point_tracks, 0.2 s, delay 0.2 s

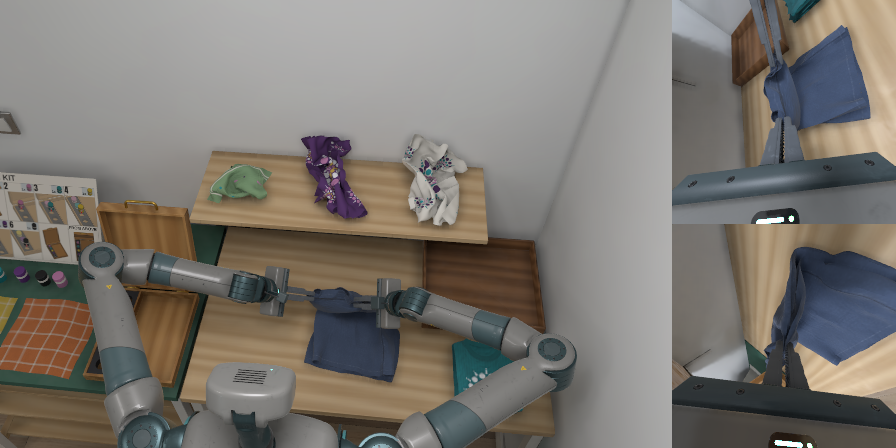R 66 222 1736, -52 9 85, -3 99 -13, 6. L -77 205 1751, 62 18 77, -13 98 -12, 3. Base. Camera 1637, -1 -64 -76
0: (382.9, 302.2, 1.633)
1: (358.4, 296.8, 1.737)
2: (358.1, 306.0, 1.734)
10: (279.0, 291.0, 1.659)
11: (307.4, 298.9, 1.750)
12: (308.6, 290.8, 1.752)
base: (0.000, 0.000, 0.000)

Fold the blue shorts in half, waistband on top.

0: (381.4, 320.7, 1.624)
1: (355.8, 320.8, 1.725)
2: (357.5, 329.3, 1.721)
10: (277.1, 309.3, 1.651)
11: (304.1, 321.8, 1.738)
12: (306.8, 314.7, 1.741)
